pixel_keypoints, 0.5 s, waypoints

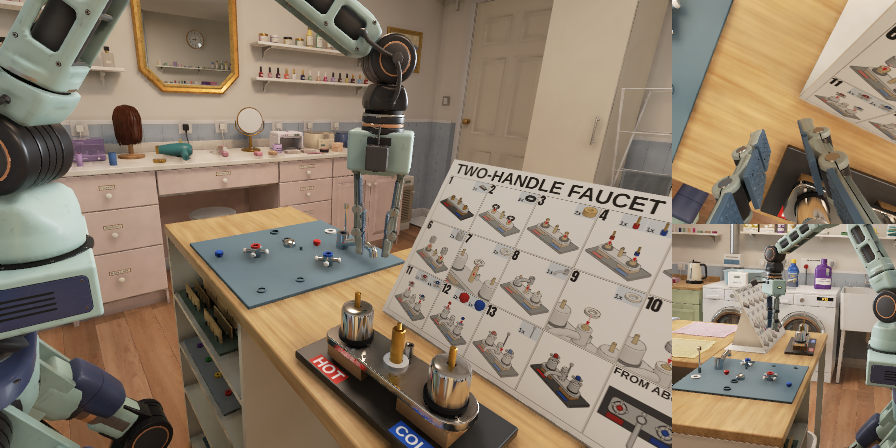R 63 29 642, -4 94 33, 97 11 -21, 31. Base. Camera 362, 3 -95 -31

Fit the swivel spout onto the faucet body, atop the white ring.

R526414750511498721532496757 B500500500
